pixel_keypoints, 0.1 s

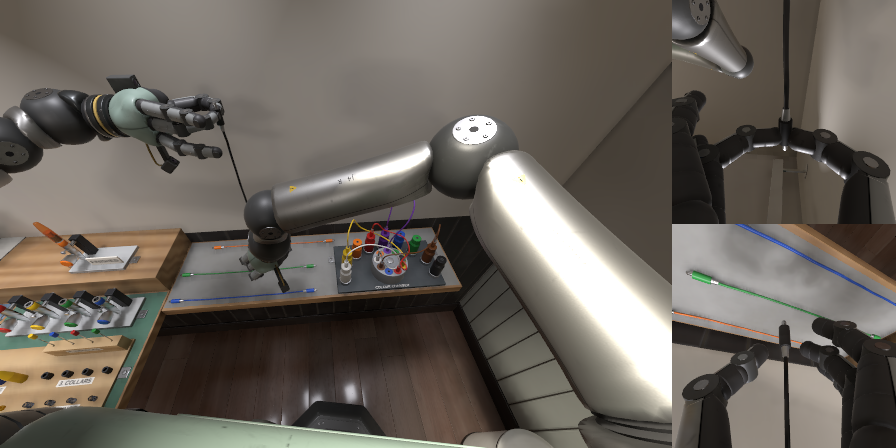R -184 99 628, -27 30 91, -82 42 -38, 30, tips 0 -24 145, 23 34 147, 0 23 147, -23 41 147. L -181 -173 359, 100 -5 5, -7 -73 68, 4, tips 0 12 128, 23 -78 145, 0 -9 130, -23 -84 143. Base. Camera 1513, 0 -69 -72

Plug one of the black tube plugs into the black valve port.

R432540500442545503422560497t500500500i500500500m500500499r500500500 L305338500387331496383338505t500484490i500500500m500527478r500495497 B500500500
